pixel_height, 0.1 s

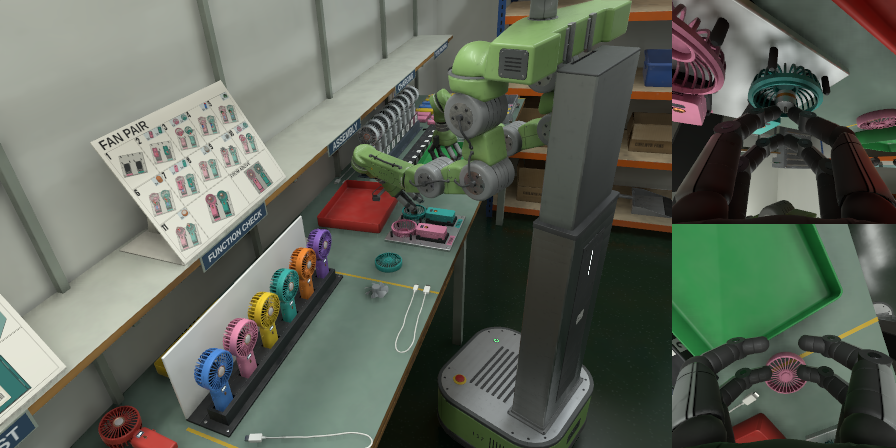R 344 833 1767, 9 99 6, 60 0 -80, 28, tips 18 -22 130, 18 22 130, -18 22 131, -18 -21 130. L 192 845 1500, 67 74 4, -7 1 100, 7, tips 18 11 147, 18 -11 147, -18 -6 146, -18 6 146. Base. Camera 913, -5 51 86, 99 10 0

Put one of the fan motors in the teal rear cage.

R445162080500500500499t500500500i500500500m500500500r500500500 L416205054500500500493t500493497i500510496m500506498r500494498 B500500500
